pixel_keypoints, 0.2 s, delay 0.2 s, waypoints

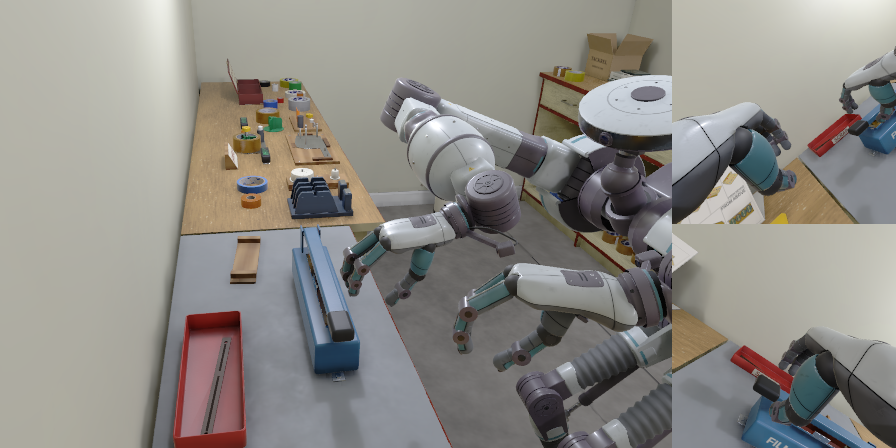R 65 112 944, -48 81 34, -86 -35 -38, 59, tips 21 18 153, 34 97 155, 9 97 155. L 189 153 687, -53 73 44, 84 53 14, 37, tips 22 -29 154, 34 -87 155, 9 -86 155. Base. Camera 708, 3 -89 -45

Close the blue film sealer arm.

R606462508584560503546532500t500499500i500501500m500501500 L715583501667699501628662500t500500500i500500500m500499500 B500500500
